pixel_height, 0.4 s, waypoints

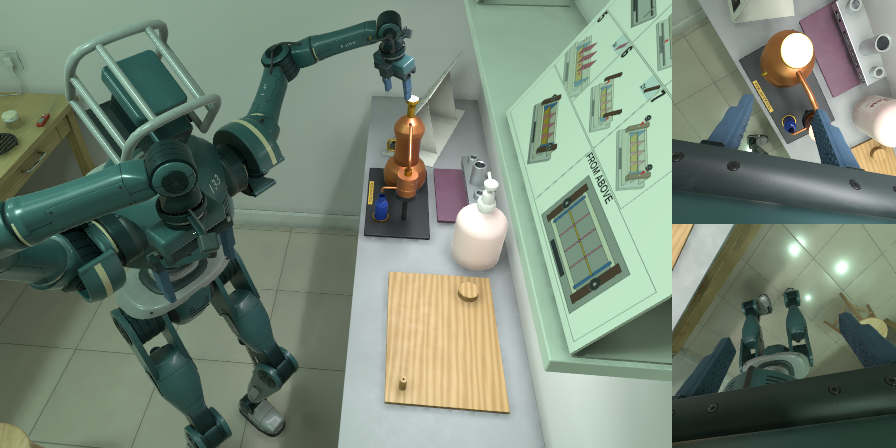R -226 629 567, 0 100 0, -66 0 -75, 110. L 168 735 1347, 19 96 19, 69 1 -72, 62. Base. Camera 1117, -1 68 73, 100 1 0

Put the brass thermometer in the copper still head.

R200271488 L389094382499500501500 B500500500
